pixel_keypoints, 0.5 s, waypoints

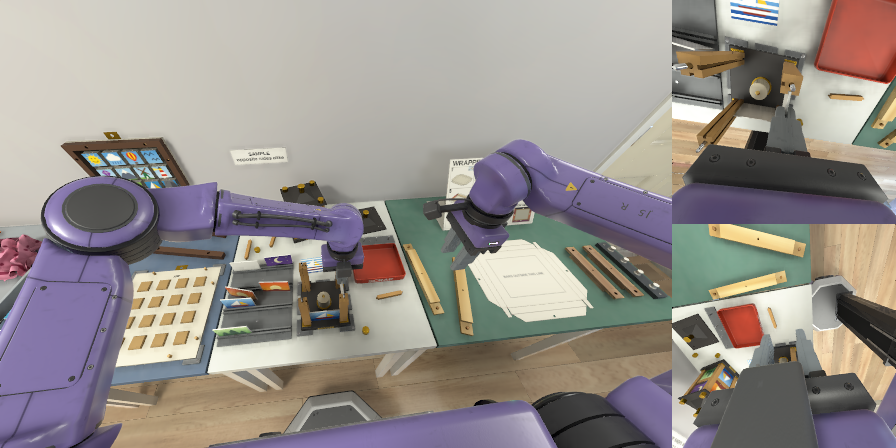R 252 68 477, 0 67 74, 13 73 -67, 34. L 14 144 603, 0 68 73, 99 -7 7, 2. Base. Camera 701, 0 -67 -74

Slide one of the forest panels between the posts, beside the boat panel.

R643488500 L504564595506595582501596583 B500500500
